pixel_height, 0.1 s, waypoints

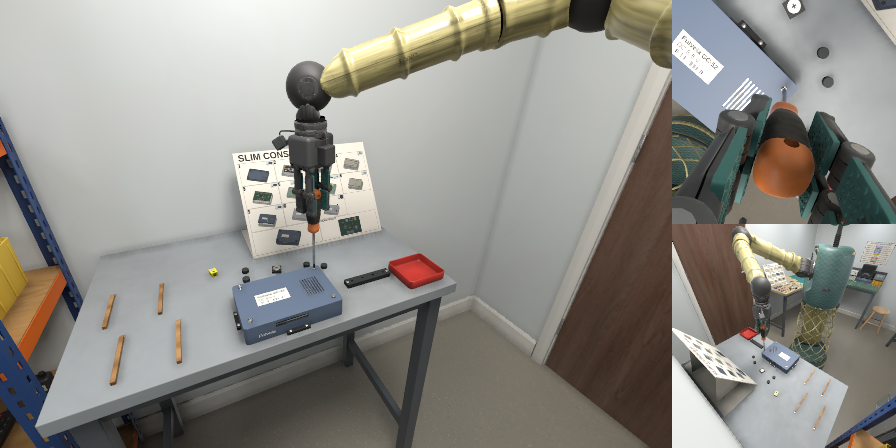R -48 256 620, 0 100 1, 59 -1 81, 31. Base. Camera 472, 0 44 90, 100 -1 0

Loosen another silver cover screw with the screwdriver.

R312204213499469500491
